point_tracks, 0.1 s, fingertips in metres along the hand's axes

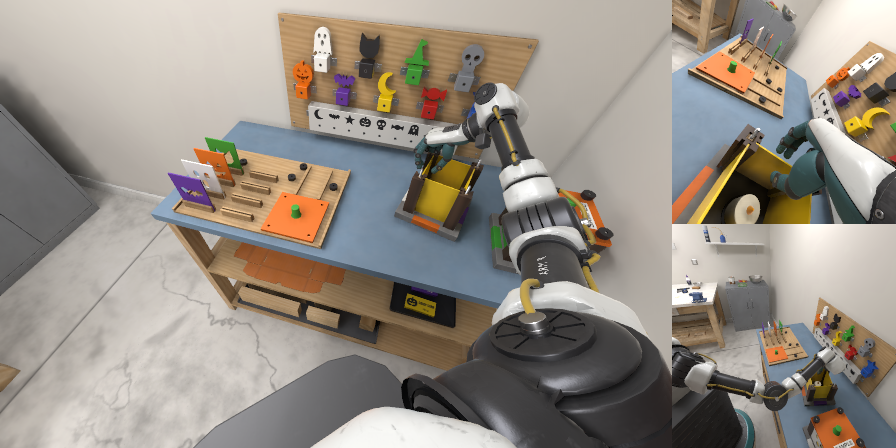R 261 -164 774, -10 61 79, -86 -45 24, 26, tips 15 26 124, 24 67 125, 7 67 125, -10 40 63, -22 39 58. Base. Head -29 49. Camera 642, 1 -63 -78
0: (444.5, 127.7, 0.680)
1: (434.6, 168.4, 0.769)
2: (419.3, 161.9, 0.780)
3 thumb: (0.015, 0.026, 0.124)
4 index: (0.024, 0.067, 0.125)
5 middle: (0.007, 0.067, 0.125)
6 ring: (-0.010, 0.040, 0.063)
7 little: (-0.022, 0.039, 0.058)
base: (0.000, 0.000, 0.000)
head: (-0.499, 0.851)

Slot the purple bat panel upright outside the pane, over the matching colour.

0: (445.0, 125.8, 0.676)
1: (435.0, 166.9, 0.765)
2: (419.6, 160.4, 0.776)
3 thumb: (0.016, 0.026, 0.124)
4 index: (0.023, 0.068, 0.125)
5 middle: (0.007, 0.068, 0.124)
6 ring: (-0.010, 0.040, 0.065)
7 little: (-0.021, 0.039, 0.059)
head: (-0.500, 0.848)
